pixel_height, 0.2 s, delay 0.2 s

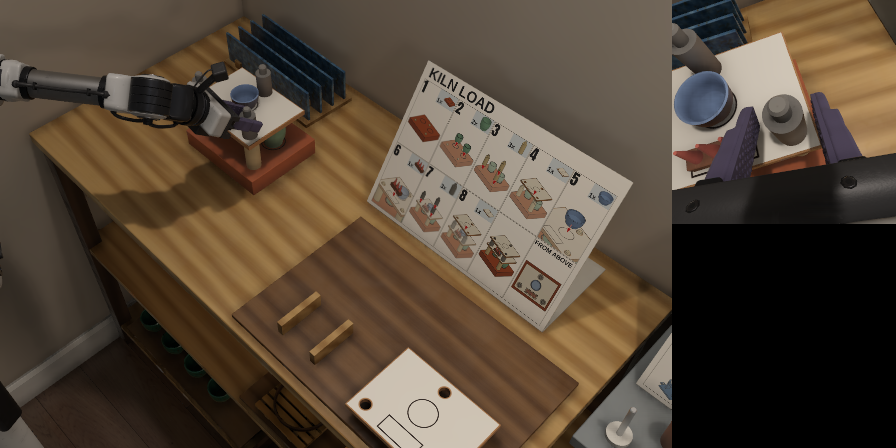R -178 990 1089, 61 64 47, 61 0 -79, 44. Base. Camera 1154, -1 77 64, 100 1 0

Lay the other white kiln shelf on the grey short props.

R241110186501500500516 B500500500
